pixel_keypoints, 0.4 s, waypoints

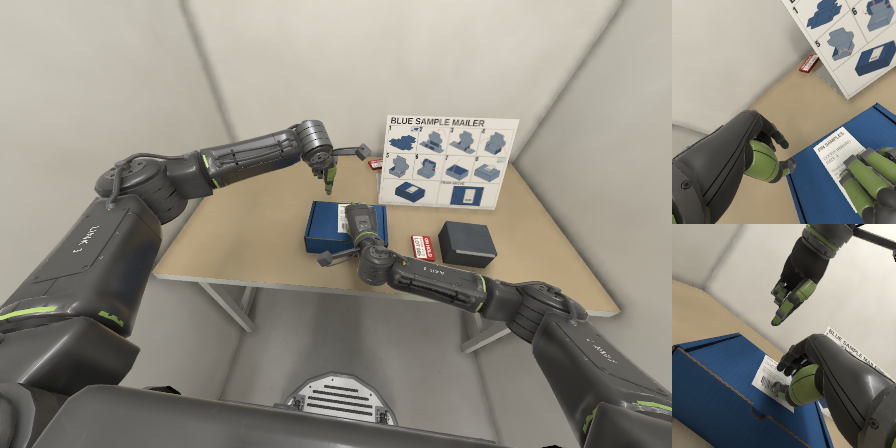R 41 -9 653, -7 5 100, -9 -100 5, 16, tips 15 31 125, 21 62 125, 4 62 125, -12 63 122, -28 65 109. L -18 -110 657, 0 66 75, -12 75 -66, 8, tips 15 -30 125, 15 -63 126, 6 -44 74, -10 -40 66, -21 -39 60. Base. Head 7 49. Camera 584, 0 -66 -75

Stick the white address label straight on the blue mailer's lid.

R520491506514509504513484506t499485502i500500500m500501500r500500500l500500500 L501392540499454510501445524t500501500i500500500m500500499r500499499l500500500 B500500500
